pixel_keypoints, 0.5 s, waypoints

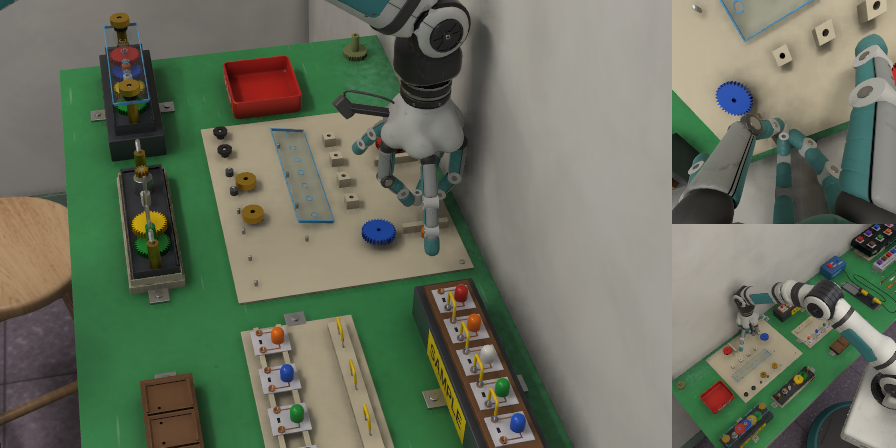R 104 -39 1357, -1 75 66, 92 -26 30, 8, tips 0 -13 146, 106 -35 135, 7 10 146, -7 9 146, -103 -34 137. Base. Camera 904, 1 -75 -66

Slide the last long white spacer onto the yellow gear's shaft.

R518295464508420467522414465t500503498i496501503m498498498r501498499l501500501
